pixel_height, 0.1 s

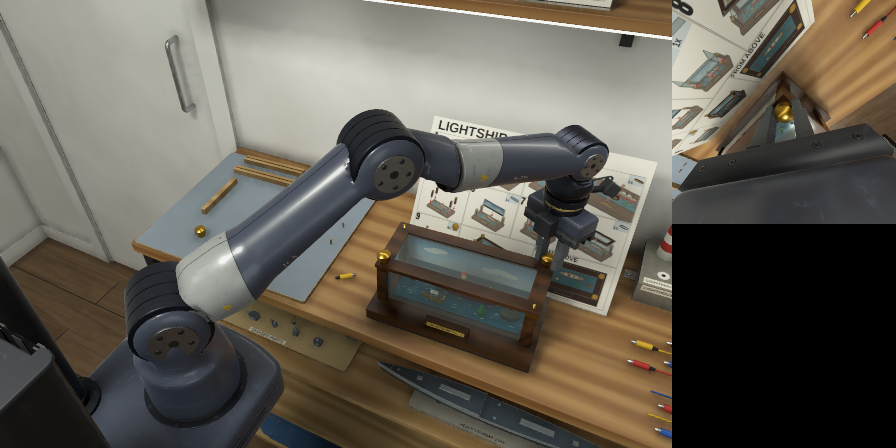R 337 733 719, -1 100 -1, 54 -1 -84, 25. Base. Camera 877, -4 66 75, 100 6 0

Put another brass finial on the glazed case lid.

R548257143500556500475 B500500500
